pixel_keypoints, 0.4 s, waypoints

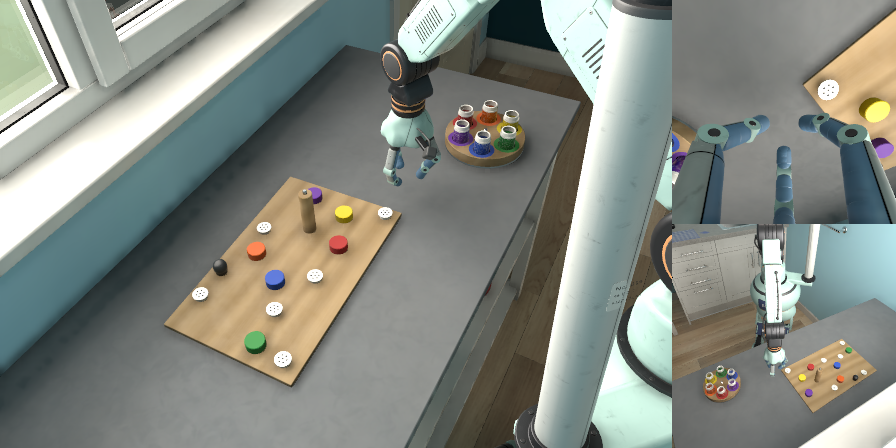R 136 -103 1170, 6 68 73, -99 -8 15, 38, tips 0 -27 147, 24 14 146, -23 13 146. Base. Camera 854, -6 -69 -72

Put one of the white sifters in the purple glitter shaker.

R551382477566455481536456475i500500500m500500500 B500500500
